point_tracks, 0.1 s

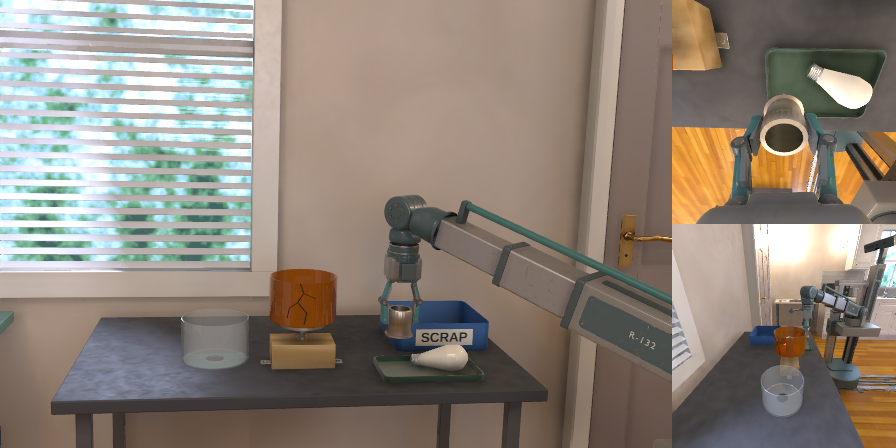R 136 199 1629, -5 99 16, 98 1 20, 52. Base. Camera 561, 3 -99 -15
0: (402.1, 261.0, 1.609)
1: (382.2, 315.9, 1.622)
2: (414.7, 315.6, 1.636)
base: (0.000, 0.000, 0.000)

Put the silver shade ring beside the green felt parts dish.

0: (403.4, 269.4, 1.611)
1: (387.0, 324.7, 1.623)
2: (415.3, 324.0, 1.635)
